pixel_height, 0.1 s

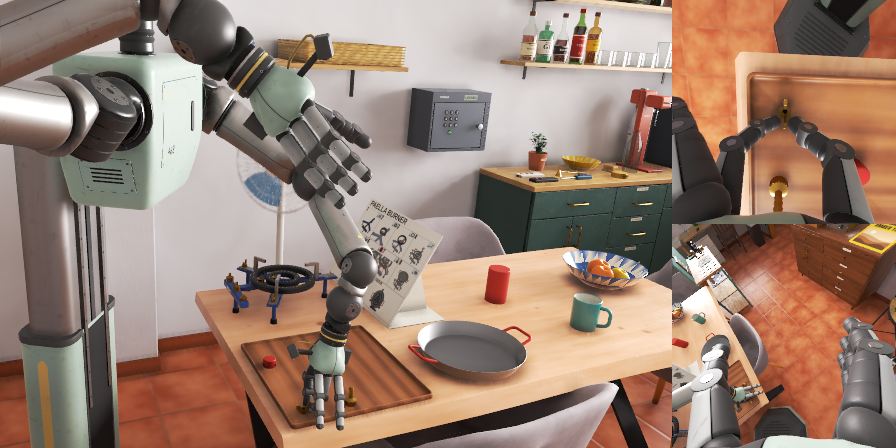R 31 148 759, 80 60 1, -13 19 -97, 126, tips 0 -75 145, 23 74 147, 0 74 147, -23 74 147. L -10 762 1166, -26 96 -11, -39 0 92, 8, tips 0 14 145, 23 -102 129, 0 -12 147, -23 -103 129. Base. Camera 789, 2 29 96, 100 -6 0

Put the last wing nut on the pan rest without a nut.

R353158641500500500500 L309402027500500500492t500495500i500500500m500505500r500500500 B500500500
